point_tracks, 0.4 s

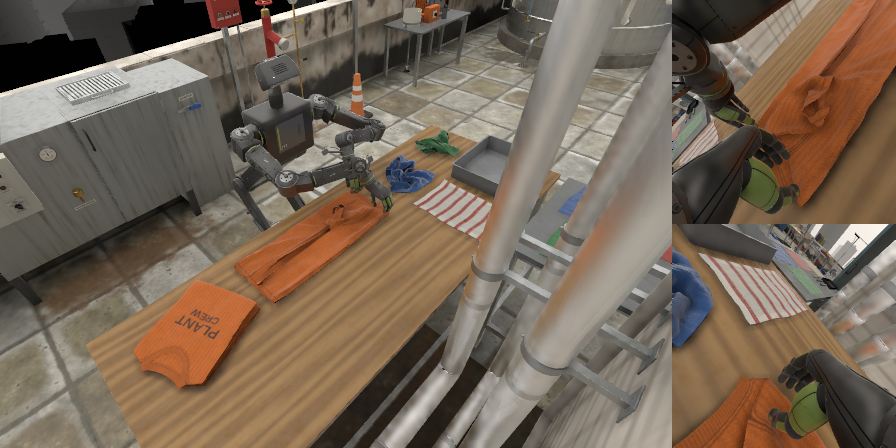R 197 -81 1625, 3 73 68, 92 25 -31, 37, tips 15 21 124, 22 73 126, 4 73 126, -13 73 121, -28 75 110. L 68 -167 1720, 3 73 68, -38 -62 68, 36, tips 15 -21 124, 21 -72 126, 4 -73 126, -13 -73 122, -28 -75 109. Base. Camera 1113, -4 -73 -68
0: (381.4, 182.6, 1.543)
1: (373.7, 203.1, 1.633)
2: (386.2, 206.2, 1.616)
3: (0.015, 0.021, 0.124)
4: (0.022, 0.073, 0.126)
5: (0.004, 0.073, 0.126)
6: (-0.013, 0.073, 0.121)
7: (-0.028, 0.075, 0.110)
10: (349.6, 165.5, 1.639)
11: (347.2, 183.8, 1.740)
12: (352.2, 190.5, 1.701)
13: (0.015, -0.021, 0.124)
14: (0.021, -0.072, 0.126)
15: (0.004, -0.073, 0.126)
16: (-0.013, -0.073, 0.122)
17: (-0.028, -0.075, 0.109)
base: (0.000, 0.000, 0.000)

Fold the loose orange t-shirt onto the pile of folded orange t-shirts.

0: (380.8, 186.3, 1.559)
1: (372.4, 205.8, 1.653)
2: (386.1, 210.1, 1.629)
3: (0.015, 0.017, 0.125)
4: (0.021, 0.077, 0.126)
5: (0.004, 0.077, 0.126)
6: (-0.013, 0.077, 0.121)
7: (-0.028, 0.079, 0.110)
10: (349.7, 169.4, 1.652)
11: (346.5, 187.1, 1.755)
12: (353.1, 194.5, 1.712)
13: (0.015, -0.017, 0.124)
14: (0.021, -0.076, 0.126)
15: (0.004, -0.077, 0.126)
16: (-0.013, -0.077, 0.122)
17: (-0.028, -0.079, 0.109)
